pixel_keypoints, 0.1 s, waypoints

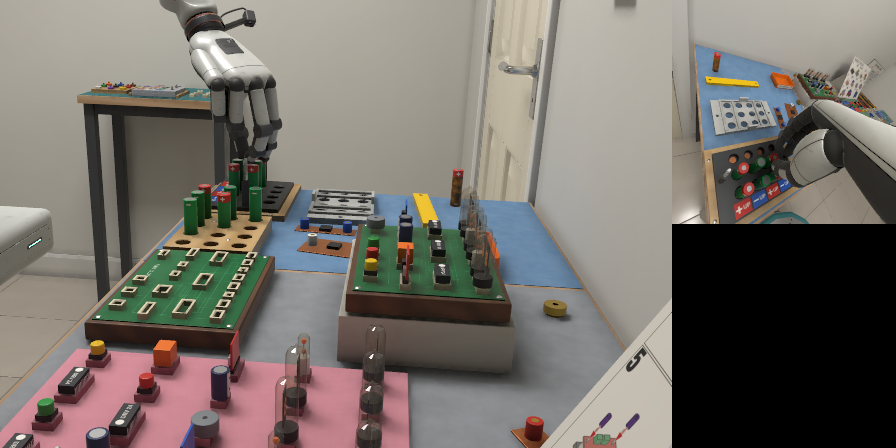R -143 -124 1161, 2 95 31, 64 23 -73, 18, tips 21 48 177, 34 88 178, 9 86 178, -15 61 80, -32 60 73. Base. Camera 338, 4 -95 -31

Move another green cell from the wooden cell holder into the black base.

R408250475405360477420366473t500497500i500501500m500503500r500498506l501498506 B500500500
